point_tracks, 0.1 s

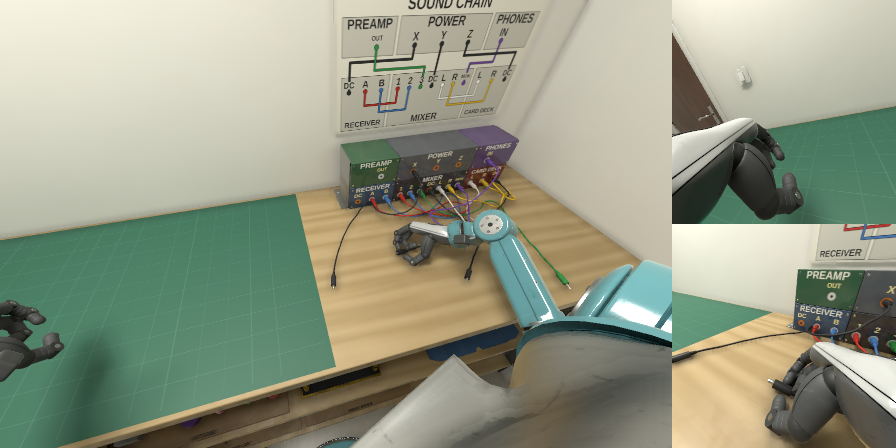R 166 82 643, -56 74 38, -41 -65 64, 9, tips 18 30 106, 18 64 107, 7 43 74. L -445 165 388, 3 29 96, 76 62 -21, 12, tips 17 -28 107, 17 -66 108, 6 -44 74. Base. Head -33 45. Camera 510, 0 -71 -71
0: (431.9, 220.5, 0.598)
1: (402.3, 258.8, 0.634)
2: (395.9, 250.8, 0.653)
3: (0.018, 0.030, 0.106)
4: (0.018, 0.064, 0.107)
5: (0.007, 0.043, 0.074)
10: (-72.1, 341.3, 0.273)
11: (55.8, 335.6, 0.385)
12: (45.2, 321.3, 0.392)
13: (0.017, -0.028, 0.107)
14: (0.017, -0.066, 0.108)
15: (0.006, -0.044, 0.074)
base: (0.000, 0.000, 0.000)
head: (-0.577, 0.785)

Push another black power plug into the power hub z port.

0: (431.5, 221.6, 0.600)
1: (401.6, 259.2, 0.638)
2: (396.2, 252.5, 0.653)
3: (0.018, 0.033, 0.106)
4: (0.018, 0.060, 0.107)
5: (0.007, 0.043, 0.075)
10: (-71.5, 340.4, 0.274)
11: (56.2, 335.0, 0.385)
12: (45.6, 320.7, 0.392)
head: (-0.579, 0.785)
